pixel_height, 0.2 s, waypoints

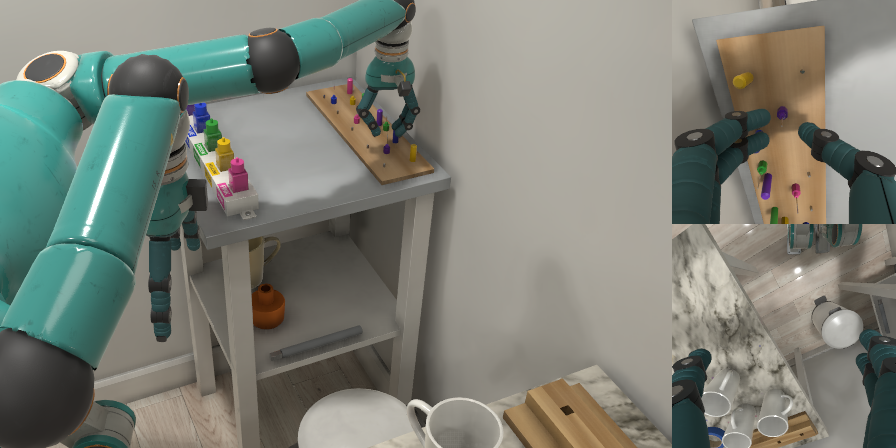R -170 605 692, 0 100 0, 0 0 100, 126, tips 0 -75 146, 12 74 147, -12 74 147. L 112 781 1334, 1 100 -1, -97 1 -24, 25, tips 0 21 145, 12 -20 146, -12 -21 146. Base. Camera 847, 1 60 80, 100 -2 0

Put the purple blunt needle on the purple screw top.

R173279241 L386136046500501501495t500495498i500505499m500504499 B500500500
